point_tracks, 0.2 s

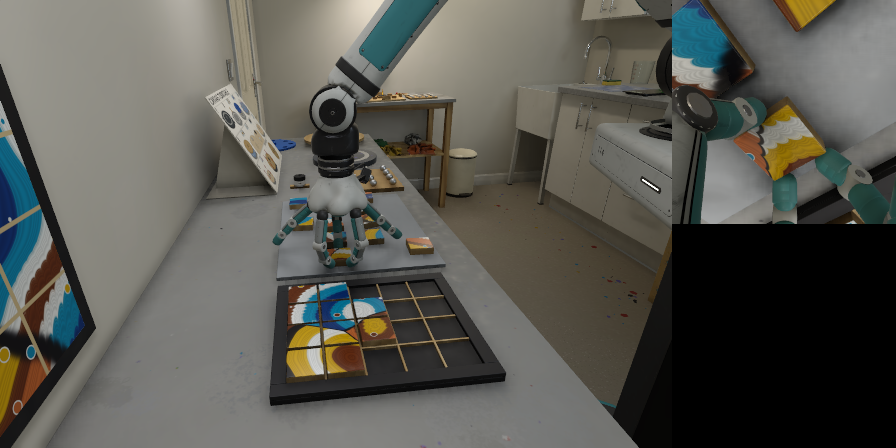R 6 52 705, 4 91 41, 6 41 -91, 47, tips 0 -32 147, 111 -36 131, 18 25 147, -18 25 147, -113 -37 129. Camera 364, -4 -91 -41
0: (336.0, 188.6, 0.656)
1: (337.4, 243.2, 0.736)
2: (339.8, 260.7, 0.675)
3: (0.000, -0.032, 0.147)
4: (0.111, -0.036, 0.131)
5: (0.018, 0.025, 0.147)
6: (-0.018, 0.025, 0.147)
7: (-0.113, -0.037, 0.129)

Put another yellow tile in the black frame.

0: (335.7, 183.1, 0.652)
1: (337.6, 240.3, 0.725)
2: (339.2, 253.7, 0.678)
3: (0.000, -0.029, 0.146)
4: (0.110, -0.036, 0.132)
5: (0.016, 0.022, 0.146)
6: (-0.017, 0.024, 0.147)
7: (-0.110, -0.036, 0.132)
